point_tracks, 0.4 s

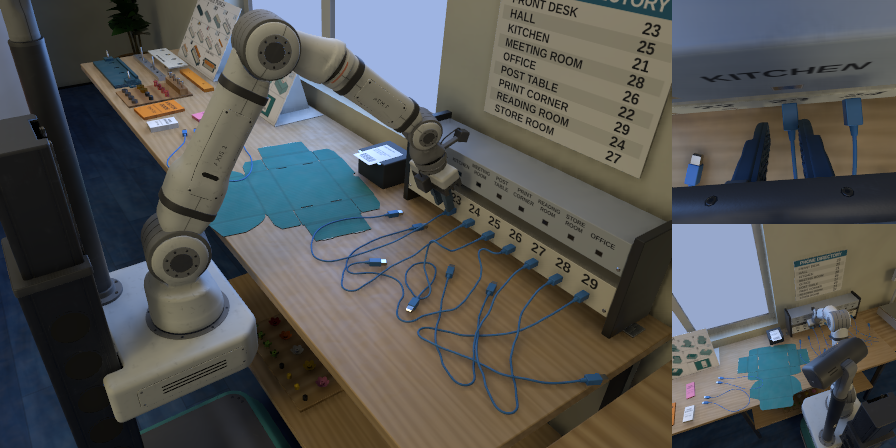R 249 -50 1284, 34 64 69, 54 46 -70, 25. Base. Camera 745, 0 -84 -55
0: (431.4, 164.1, 1.202)
1: (436.7, 197.2, 1.300)
2: (449.8, 205.6, 1.268)
base: (0.000, 0.000, 0.000)

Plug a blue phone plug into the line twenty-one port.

0: (399.8, 149.8, 1.242)
1: (405.4, 182.4, 1.342)
2: (418.6, 189.8, 1.313)
